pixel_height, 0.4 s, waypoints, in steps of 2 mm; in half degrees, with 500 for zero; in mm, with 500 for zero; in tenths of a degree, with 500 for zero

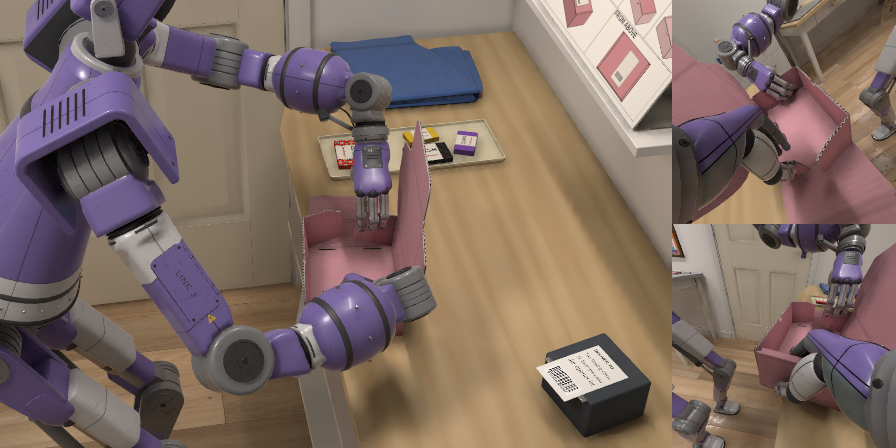R -3 1245 1336, -49 87 2, -5 -4 100, 5, tips 15 38 123, 20 59 123, 5 57 122, -14 59 119. L 53 1204 1568, 0 100 0, -9 0 100, 22, tips 15 -28 124, 21 -66 126, 4 -65 125, -12 -66 121. Base. Camera 2023, 0 61 79, 100 0 0

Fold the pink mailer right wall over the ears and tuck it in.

R331323389500500500495t500513495i500499499m500491495r500500500 L363223403500500500500t500500500i500500500m500500500r500501500 B500500500
